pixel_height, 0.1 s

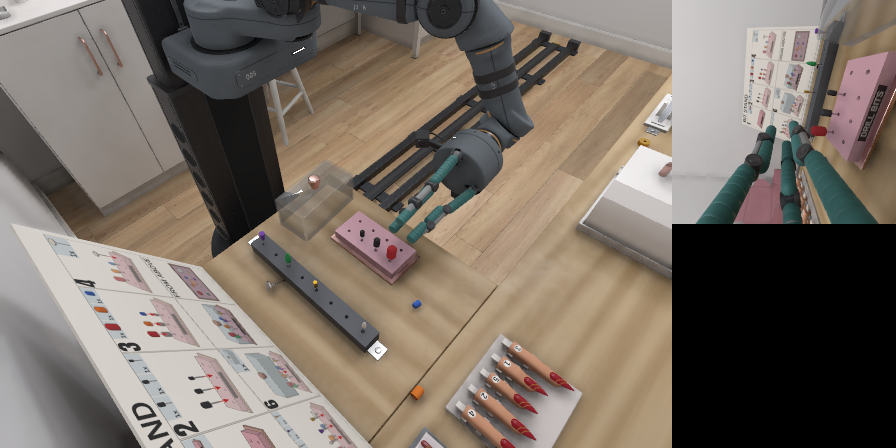R 87 468 372, -69 9 -72, -53 62 58, 24. Base. Camera 577, -3 78 63, 100 4 0

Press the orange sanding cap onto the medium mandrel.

R405232110490502472500
